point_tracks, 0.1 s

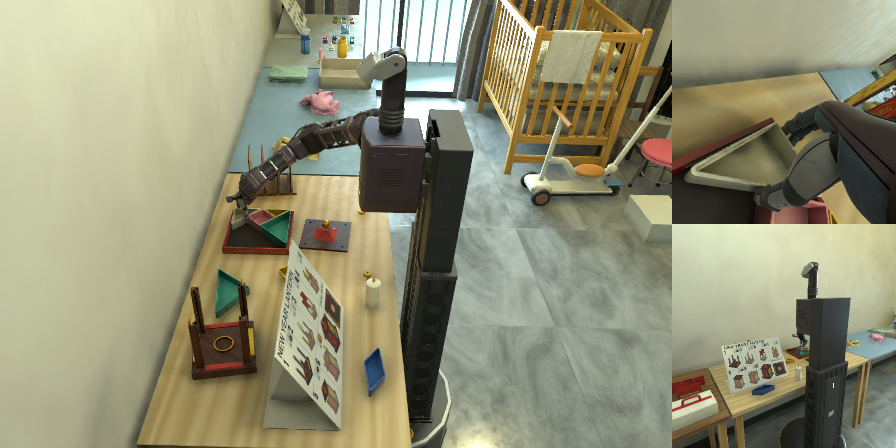R -338 -43 2052, -2 80 60, -40 -56 73, 57, tips 13 4 104, 19 78 107, 5 70 106, -8 36 47, -18 35 43. Base. Camera 1226, 2 -81 -59
0: (239.7, 183.7, 1.980)
1: (245.4, 217.1, 2.024)
2: (239.6, 205.7, 2.080)
3: (0.013, 0.004, 0.104)
4: (0.019, 0.078, 0.107)
5: (0.005, 0.070, 0.106)
6: (-0.008, 0.036, 0.047)
7: (-0.018, 0.035, 0.043)
base: (0.000, 0.000, 0.000)

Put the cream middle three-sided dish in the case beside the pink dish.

0: (239.0, 179.3, 1.969)
1: (245.4, 213.9, 2.008)
2: (238.3, 200.9, 2.073)
3: (0.013, -0.005, 0.104)
4: (0.019, 0.084, 0.106)
5: (0.005, 0.082, 0.105)
6: (-0.009, 0.036, 0.048)
7: (-0.018, 0.034, 0.044)
